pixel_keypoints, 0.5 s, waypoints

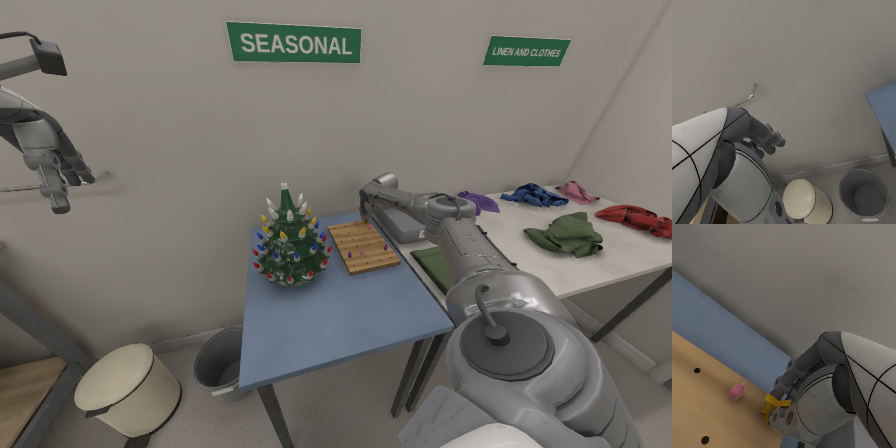R 136 -31 1028, 0 84 55, -28 -52 80, 3, tips 17 40 134, 26 60 135, 7 58 135, -11 44 69. L -406 -55 347, 0 84 55, 61 43 -67, 104, tips 9 10 133, 25 -112 135, 6 -113 135, -11 -113 131. Base. Head -37 33. Camera 588, 0 -84 -55

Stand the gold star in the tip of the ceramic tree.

R531434460528473467527472457t502517494i498492497m499492496r500501494 L179314500 B500500500
